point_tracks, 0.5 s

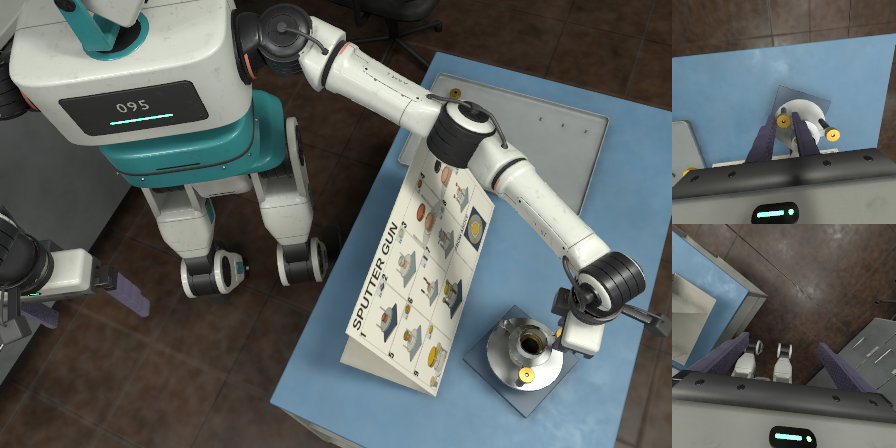R -349 129 844, 12 43 89, -99 13 6, 128. L 382 186 973, 12 43 89, -37 85 -37, 31. Base. Camera 1127, -12 -43 -89
0: (49.5, 283.3, 0.737)
1: (144.5, 305.1, 0.840)
2: (46.7, 317.6, 0.849)
10: (581.9, 312.6, 0.865)
11: (559.6, 347.9, 0.963)
12: (566.3, 320.0, 0.982)
base: (0.000, 0.000, 0.000)

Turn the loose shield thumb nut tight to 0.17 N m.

10: (581.9, 312.6, 0.866)
11: (575.7, 344.1, 0.963)
12: (550.5, 323.8, 0.983)
